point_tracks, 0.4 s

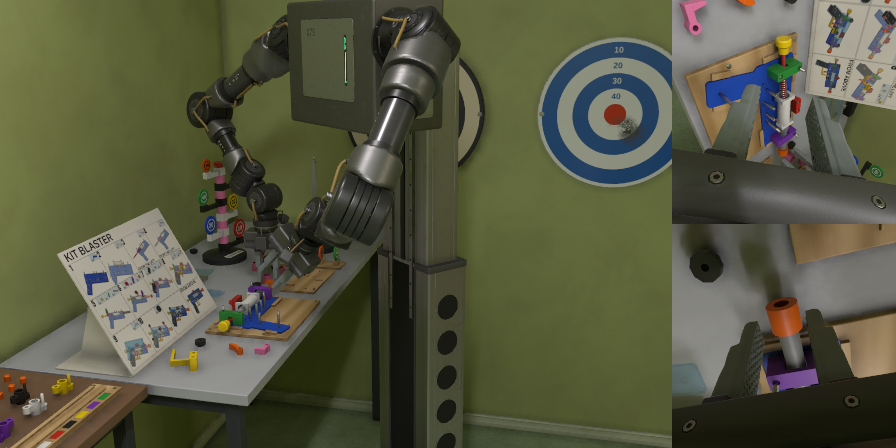R -183 133 2096, 3 97 25, 96 5 -28, 34. L -144 113 1712, -57 60 56, -61 -77 20, 37. Base. Camera 716, -3 -97 -25
0: (265.2, 229.1, 2.066)
1: (258.0, 271.3, 2.103)
2: (276.7, 272.5, 2.088)
10: (299.8, 242.4, 1.644)
11: (262.5, 264.0, 1.717)
12: (277.8, 284.3, 1.706)
base: (0.000, 0.000, 0.000)

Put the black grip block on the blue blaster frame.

0: (262.5, 222.0, 2.065)
1: (248.9, 263.0, 2.114)
2: (279.7, 266.8, 2.078)
10: (299.9, 242.4, 1.644)
11: (262.6, 264.0, 1.717)
12: (277.9, 284.3, 1.705)
